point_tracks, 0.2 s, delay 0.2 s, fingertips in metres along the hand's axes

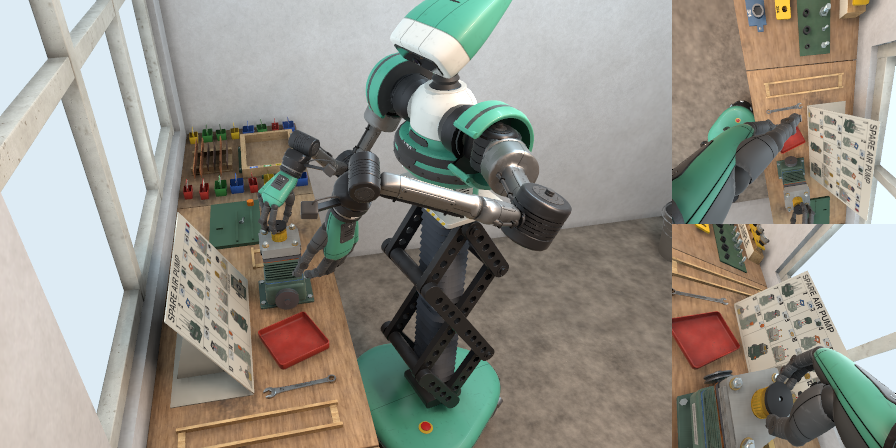R -152 0 1474, -10 78 61, -60 44 -67, 39, tips 15 19 124, 24 72 126, 6 73 125, -10 42 58, -21 41 53. L -59 30 1043, -62 0 78, -27 -94 -22, 10, tips 69 -88 87, 29 -109 120, 5 -116 127, -18 -110 121, -41 -93 104. Base. Camera 1057, -4 -83 -56
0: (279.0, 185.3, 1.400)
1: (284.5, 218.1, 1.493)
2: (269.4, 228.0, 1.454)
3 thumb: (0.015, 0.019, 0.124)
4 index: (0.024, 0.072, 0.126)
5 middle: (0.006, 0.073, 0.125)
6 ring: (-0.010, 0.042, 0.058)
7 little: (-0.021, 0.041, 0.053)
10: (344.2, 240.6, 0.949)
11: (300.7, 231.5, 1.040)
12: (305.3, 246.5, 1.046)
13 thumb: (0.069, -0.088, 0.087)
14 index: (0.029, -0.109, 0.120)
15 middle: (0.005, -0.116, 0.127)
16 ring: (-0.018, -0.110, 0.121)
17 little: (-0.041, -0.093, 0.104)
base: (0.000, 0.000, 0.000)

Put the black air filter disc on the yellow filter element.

0: (279.2, 185.6, 1.401)
1: (282.8, 219.5, 1.490)
2: (271.6, 227.0, 1.460)
3 thumb: (0.016, 0.027, 0.123)
4 index: (0.023, 0.069, 0.125)
5 middle: (0.007, 0.069, 0.123)
6 ring: (-0.010, 0.041, 0.059)
7 little: (-0.021, 0.041, 0.052)
10: (344.2, 240.5, 0.949)
11: (300.7, 231.5, 1.040)
12: (305.3, 246.3, 1.046)
13 thumb: (0.068, -0.087, 0.087)
14 index: (0.029, -0.110, 0.120)
15 middle: (0.005, -0.117, 0.127)
17 little: (-0.041, -0.093, 0.105)
